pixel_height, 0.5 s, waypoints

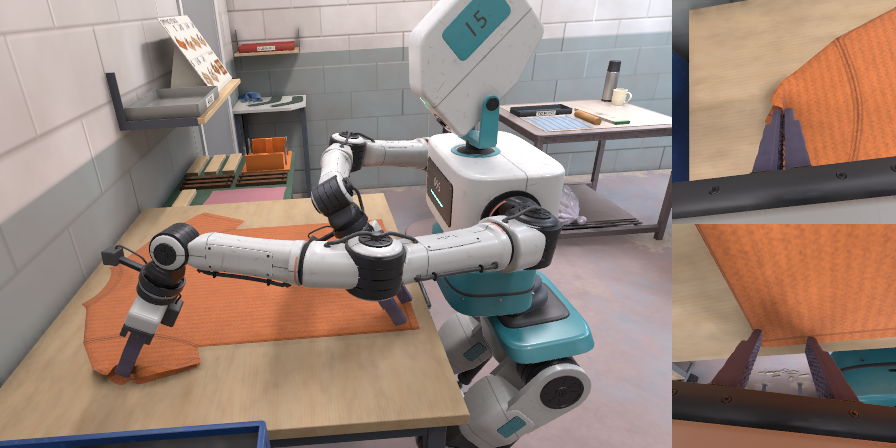R 100 542 748, 48 87 -13, 28 -1 96, 61. L -390 547 618, -50 86 -3, -6 0 100, 4. Base. Camera 694, -2 43 90, 100 5 0

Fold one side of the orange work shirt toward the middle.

R400309145499501500500 L125367143500500500502 B499500500
